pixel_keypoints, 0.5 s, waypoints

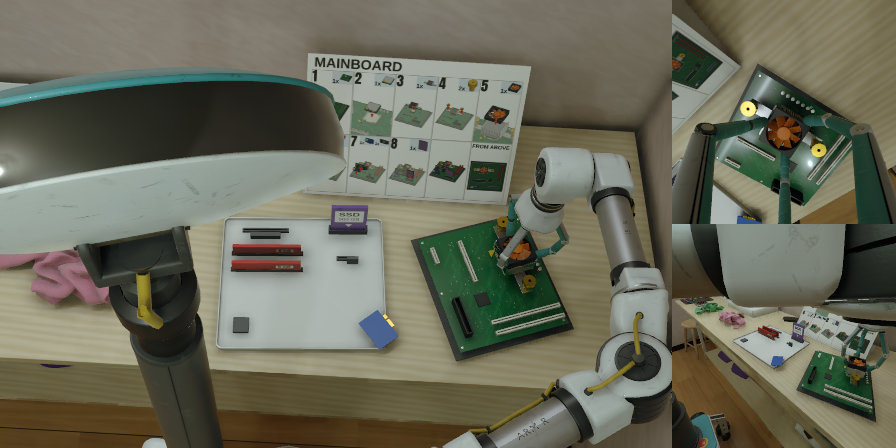R 346 47 1577, -5 44 90, 29 86 -41, 61, tips 0 -33 199, 33 20 199, -32 20 198. Base. Camera 1472, 3 -48 -88

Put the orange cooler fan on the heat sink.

R692489508671516504685559505t500508498i474493495m525493495 B500500500
